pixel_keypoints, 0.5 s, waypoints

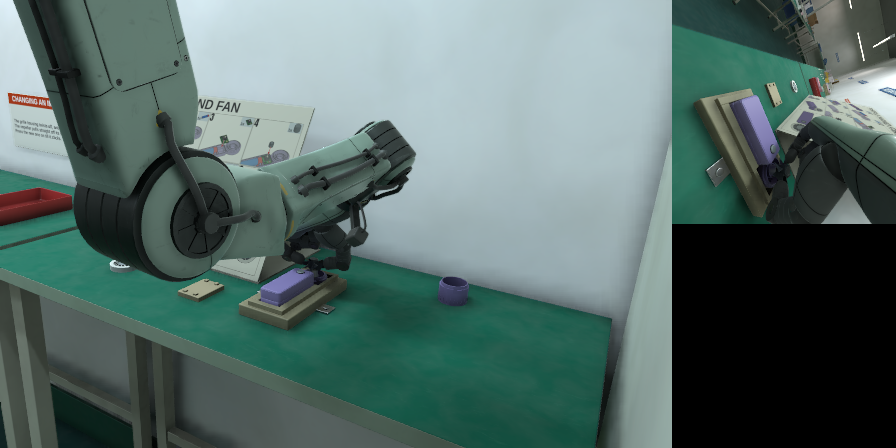R -33 66 874, 13 69 71, -94 -13 30, 18, tips 23 30 128, 23 82 130, 8 53 78, -13 51 69. Camera 368, 5 -95 -30

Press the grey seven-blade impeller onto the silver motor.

R466497505484574507472571501t501518493i503482492m500500499r500501498
